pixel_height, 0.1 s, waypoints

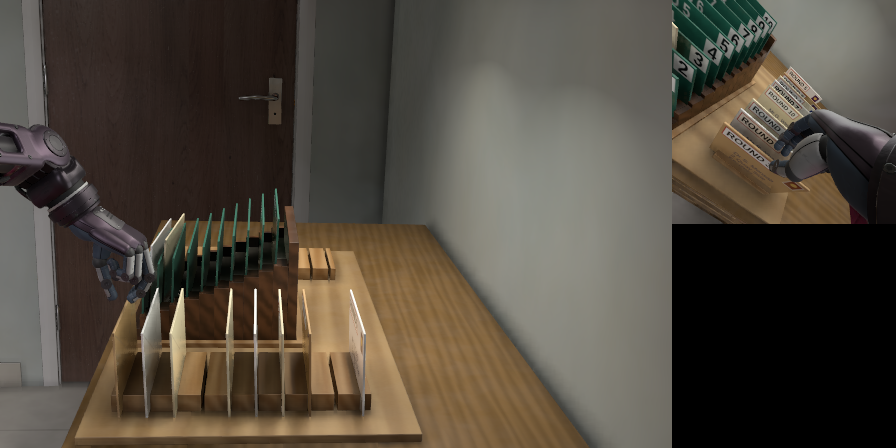R -261 371 988, 0 100 0, 100 0 9, 13, tips 12 27 105, 20 52 105, 6 52 105, -8 34 56, -18 33 50. Base. Camera 521, 1 26 96, 100 -4 0

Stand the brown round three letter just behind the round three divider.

R122300137t500500500i500500500m500500500l500500501 B500501500
